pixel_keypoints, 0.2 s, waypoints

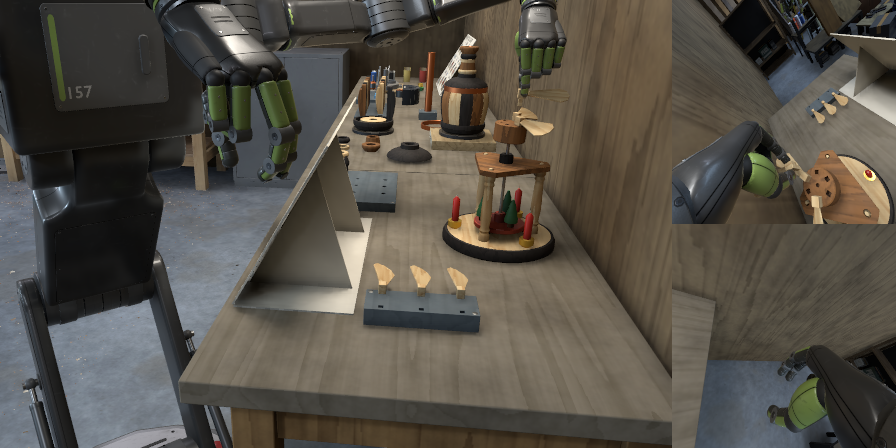R -79 -60 550, 0 93 36, 75 24 -62, 45, tips 15 17 124, 24 77 126, 6 77 125, -10 40 66, -22 40 59. L 335 -242 1059, 0 93 37, 18 -36 91, 1, tips 15 -34 124, 16 -57 125, 7 -44 66, -10 -42 59, -22 -41 53. Base. Camera 464, 1 -93 -36

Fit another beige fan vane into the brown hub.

R408197500391393502440412497t500500500i500500500m500499500r500500500l500500500 L699199522690302520691303524t501494498i501506498m500500500r500500500l500500500 B500500500
